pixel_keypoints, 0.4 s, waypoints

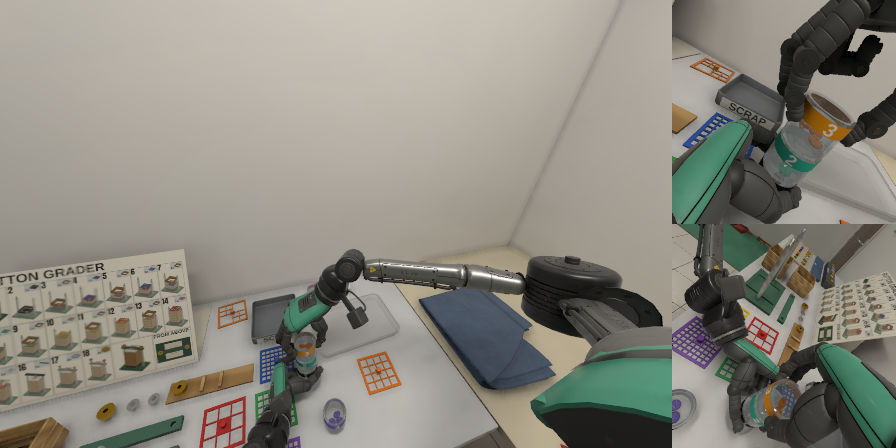R -69 270 497, 0 88 48, -97 11 -22, 40, tips 15 18 124, 24 71 125, 6 74 125, -10 43 56, -22 42 51. L -58 345 555, 67 6 74, 67 37 -64, 26, tips 15 -24 123, 23 -63 124, 6 -68 124, -11 -43 56, -22 -42 51. Base. Camera 617, 2 -88 -48

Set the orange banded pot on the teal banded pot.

R464625508477682493458680521t500521496i498492498m500489497r500499500l501500500 L433740502479713510472698493t502470491i498513496m499518492r500500500l501501501 B500500500
